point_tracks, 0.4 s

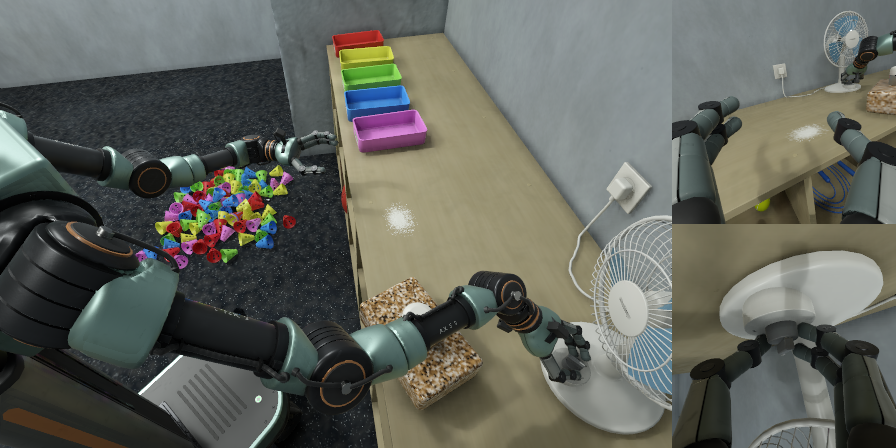R 451 260 667, 75 61 24, 49 -76 43, 22, tips 0 -21 145, 12 20 146, -12 16 145. L -27 -190 974, 93 14 -34, -28 86 -43, 89, tips 0 54 146, 12 -52 147, -12 -52 147. Camera 759, -7 -66 -75
0: (535.8, 326.9, 0.638)
1: (572.6, 372.1, 0.658)
2: (577.1, 351.2, 0.676)
3: (0.000, -0.021, 0.145)
4: (0.012, 0.020, 0.146)
5: (-0.012, 0.016, 0.145)
10: (286.4, 150.7, 1.015)
11: (319.0, 169.4, 0.951)
12: (330.9, 138.7, 0.998)
13: (0.000, 0.054, 0.146)
14: (0.012, -0.052, 0.147)
15: (-0.012, -0.052, 0.147)

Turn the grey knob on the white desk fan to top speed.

0: (535.8, 322.4, 0.644)
1: (570.6, 370.5, 0.662)
2: (577.2, 349.1, 0.679)
3: (0.000, -0.022, 0.145)
4: (0.012, 0.021, 0.146)
5: (-0.012, 0.017, 0.145)
10: (286.4, 150.8, 1.015)
11: (319.0, 169.5, 0.951)
12: (330.9, 138.8, 0.998)
14: (0.012, -0.053, 0.147)
15: (-0.012, -0.053, 0.147)
